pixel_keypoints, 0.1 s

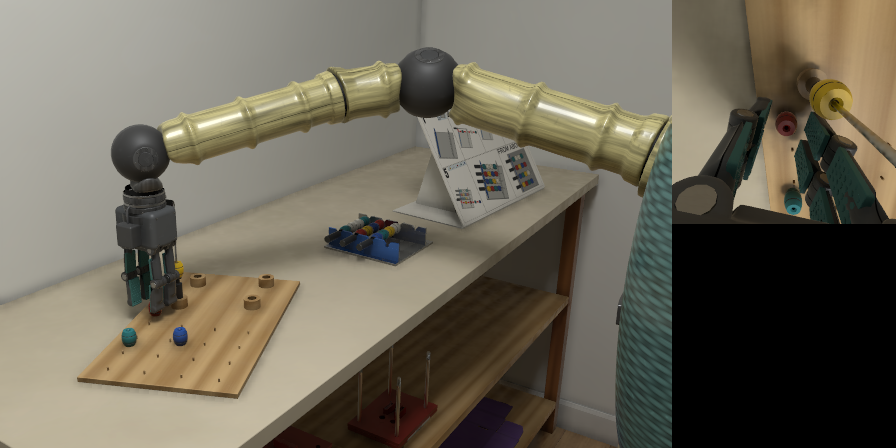R -296 112 1179, -1 95 32, 87 17 -47, 36. Base. Camera 541, 1 -94 -33

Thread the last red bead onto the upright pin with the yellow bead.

R312507503305606503329618503 B500500500
